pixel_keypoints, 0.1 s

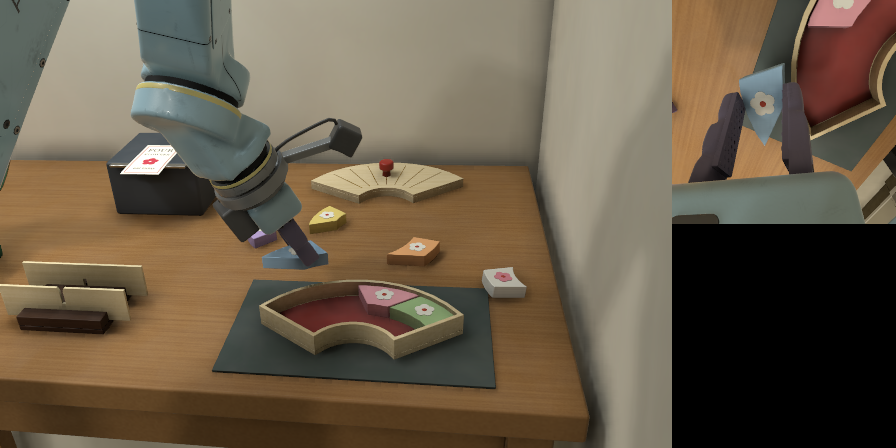R -32 25 670, 45 67 59, 44 41 -80, 31. Camera 403, -5 -88 -47

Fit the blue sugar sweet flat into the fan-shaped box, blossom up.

R425412487487540470497575469
